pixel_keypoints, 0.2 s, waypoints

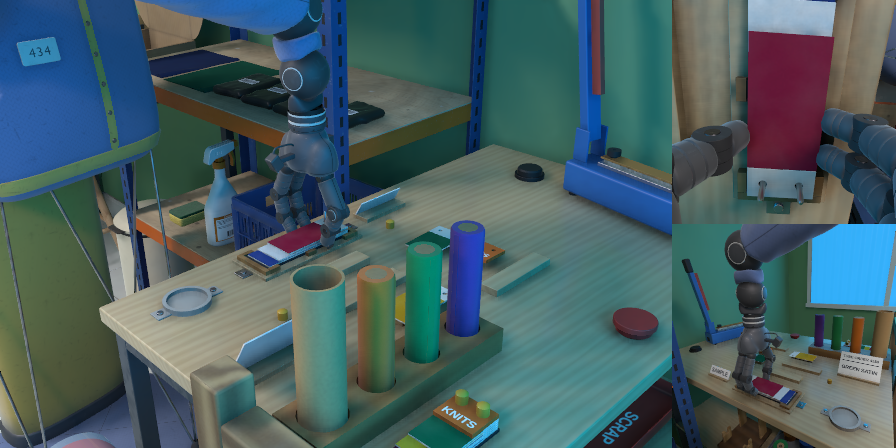R -40 7 1289, 3 90 44, -68 -31 67, 51, tips 0 -37 176, 15 36 178, -15 36 178. Camera 603, -2 -90 -44

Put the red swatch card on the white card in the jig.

R472406500487513504465498497t500508498i500493499m500493499
